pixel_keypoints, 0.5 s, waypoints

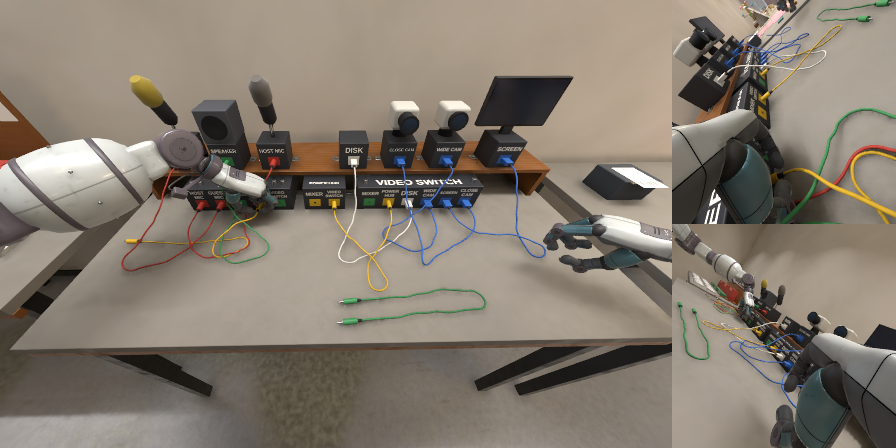R 503 68 517, -40 40 82, -69 -72 2, 10, tips 24 37 134, 26 80 135, 9 54 93. L -238 -38 682, -3 57 82, -98 13 -13, 8, tips 24 -38 133, 26 -79 136, 9 -55 93. Base. Head 0 45. Camera 479, 0 -71 -71

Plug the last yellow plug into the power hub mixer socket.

R792514500719547500712537500t500500500i500500500m500500500 L396431367405481385418478388t499500501i500501500m500500500
